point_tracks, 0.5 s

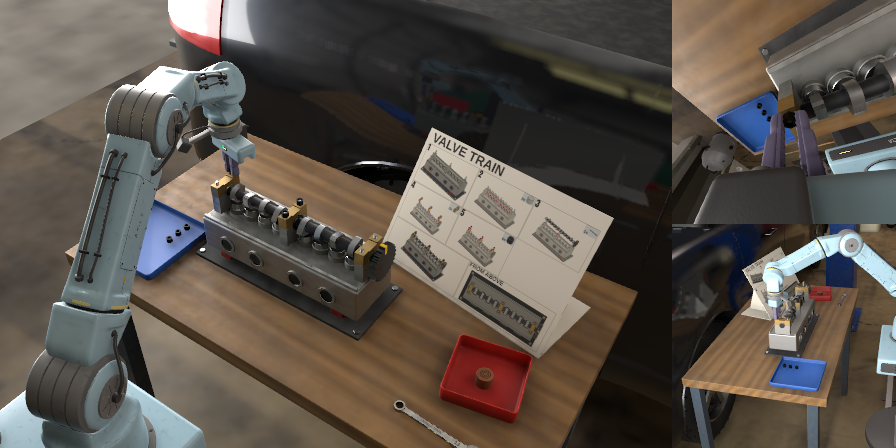R -228 -124 1458, 1 77 64, 65 48 -58, 12. Base. Camera 1030, 0 -77 -64
0: (222.9, 117.4, 1.381)
1: (225.1, 162.4, 1.467)
2: (233.4, 168.8, 1.448)
base: (0.000, 0.000, 0.000)

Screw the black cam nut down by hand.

0: (226.0, 117.9, 1.381)
1: (234.6, 163.6, 1.465)
2: (229.9, 168.5, 1.451)
